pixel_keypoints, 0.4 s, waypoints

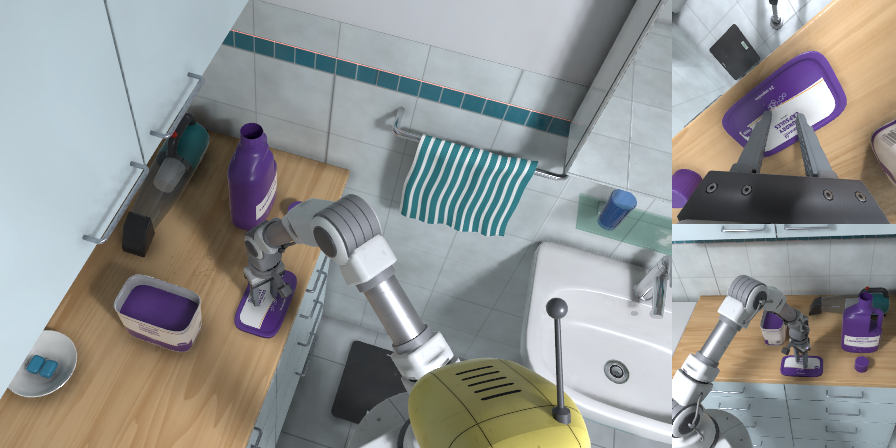R -166 169 1535, -8 56 82, -85 39 -35, 36. Camera 1388, 8 -57 -82

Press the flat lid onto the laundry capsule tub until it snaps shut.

R441575500453605500428622499
